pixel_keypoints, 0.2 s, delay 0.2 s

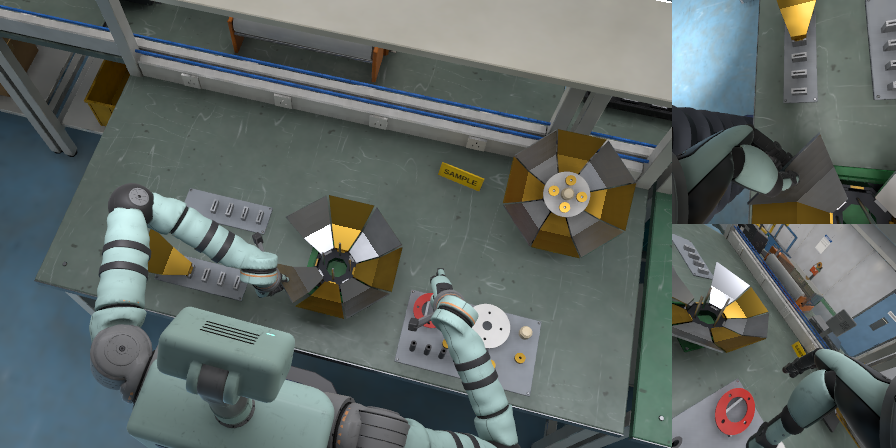R 222 167 1585, 2 41 91, 1 -91 41, 81, tips 13 -10 103, 17 85 106, 3 88 105. L -125 138 1690, 59 -4 81, 61 -64 -47, 0, tips 13 -31 104, 20 -43 106, 6 -43 104. Base. Camera 1718, -1 -41 -91

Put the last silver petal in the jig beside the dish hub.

R604583500t500500500i500503499 L413593503t500492498i499503499m500502499 B500500500
